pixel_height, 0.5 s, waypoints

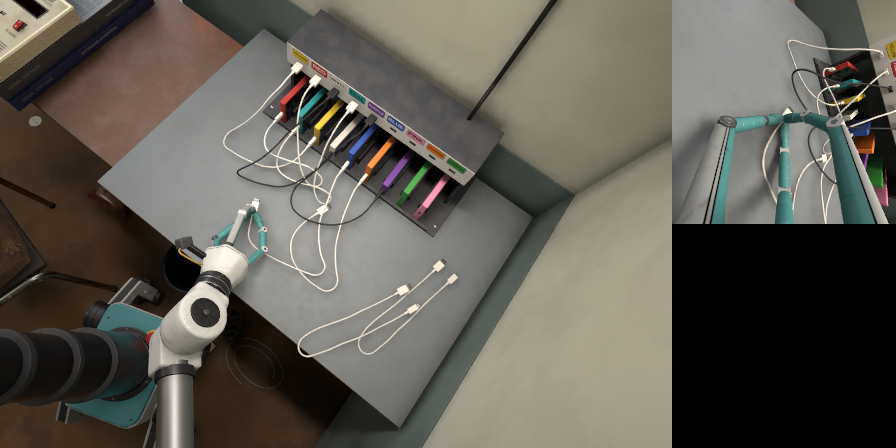R -108 829 286, 19 56 81, 91 -41 7, 1, tips 0 -8 198, 5 2 197, -7 5 198. Base. Camera 841, 8 95 31, 100 -8 0

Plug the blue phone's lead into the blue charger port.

R251212015500500500499t500497501i502502501m499499500 B500500500
